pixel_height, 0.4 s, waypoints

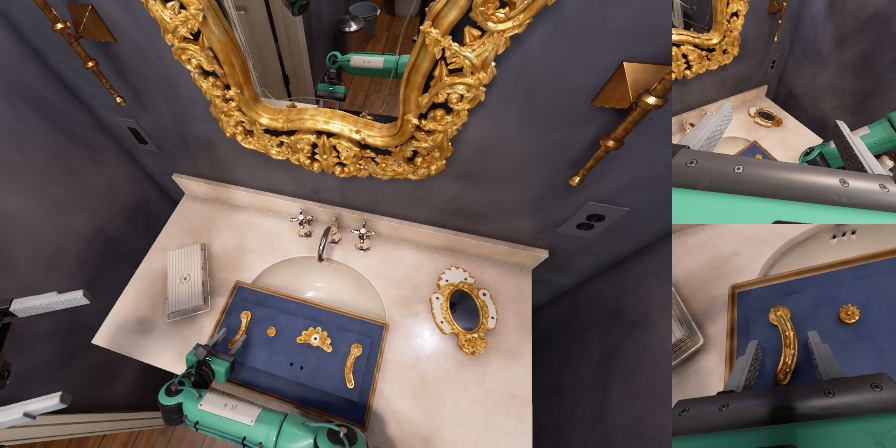R -357 883 163, 24 61 76, 95 2 -31, 52. L -337 353 59, 94 22 28, 31 -14 -94, 110. Camera 947, -7 86 50, 100 8 0

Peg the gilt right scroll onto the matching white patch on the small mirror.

R237329056 L065344594500500500500
